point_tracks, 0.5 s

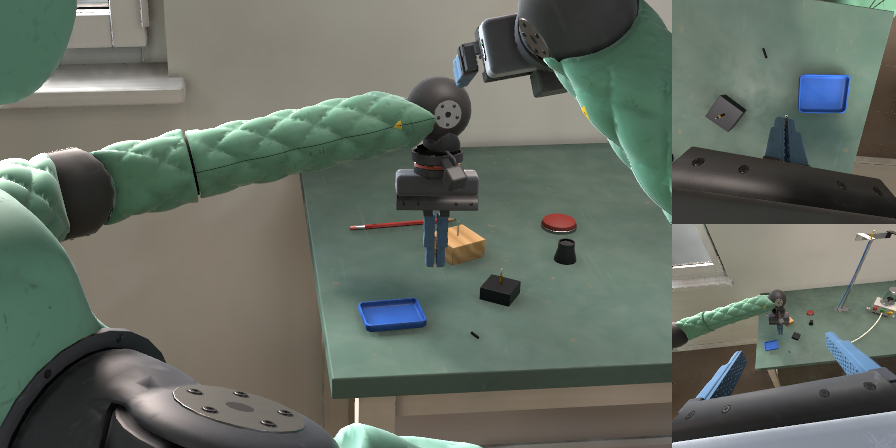R 178 -152 1059, -2 6 100, 98 -18 3, 110. L 138 46 1561, 0 96 27, -100 -1 3, 3. Camera 798, 0 -90 -44
0: (551.0, 33.7, 0.939)
1: (456.3, 74.5, 1.057)
2: (590.8, 50.4, 1.061)
10: (436.1, 172.2, 1.529)
11: (425.9, 256.1, 1.562)
12: (442.5, 256.3, 1.561)

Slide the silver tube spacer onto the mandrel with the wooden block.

0: (550.9, 33.8, 0.939)
1: (456.3, 74.6, 1.057)
2: (590.7, 50.4, 1.061)
10: (405.3, 159.7, 1.594)
11: (422.2, 242.6, 1.589)
12: (433.8, 239.2, 1.598)
